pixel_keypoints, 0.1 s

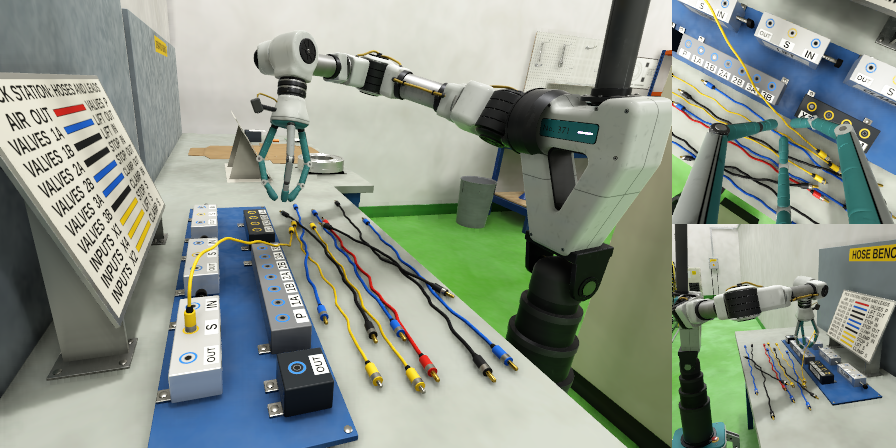R -111 -60 780, -10 99 10, -25 -13 96, 23, tips 0 -18 199, 16 9 200, -16 8 199. Base. Camera 354, 6 -94 -35

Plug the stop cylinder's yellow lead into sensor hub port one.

R455388575458469599450463593t500500499i501500500m500500500 B500500500
